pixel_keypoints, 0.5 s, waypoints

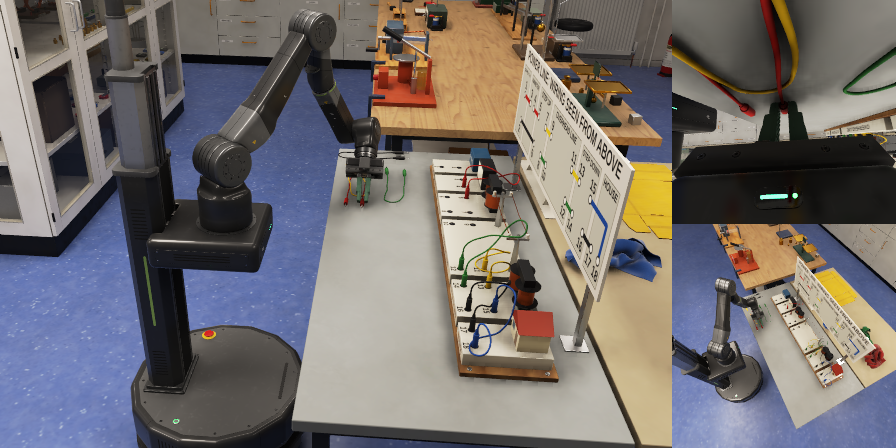R 78 -76 1868, -8 94 -32, 100 6 -7, 10. Base. Camera 854, 2 -87 -49

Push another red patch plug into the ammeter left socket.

R517323479521382491527379488 B500500500
